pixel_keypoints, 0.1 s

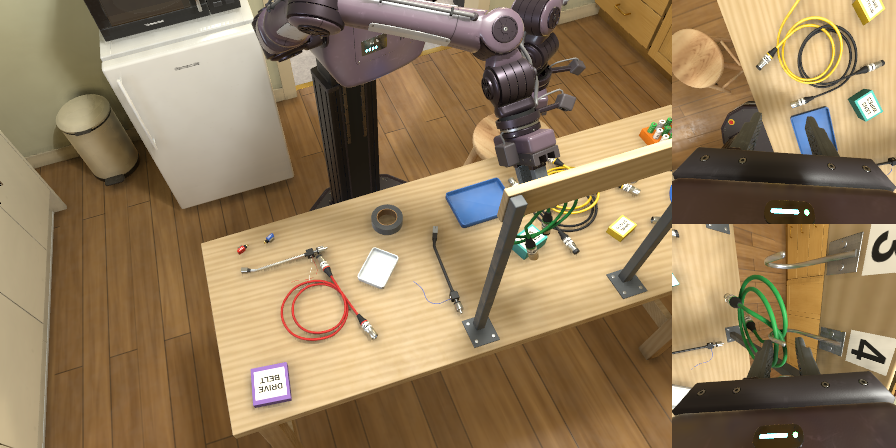R 346 -41 878, 33 92 24, 22 17 -96, 30. L 459 -240 1212, 23 56 79, -9 82 -56, 58. Base. Camera 1091, -10 -57 -82

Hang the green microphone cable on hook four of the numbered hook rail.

R681353498 B500500500
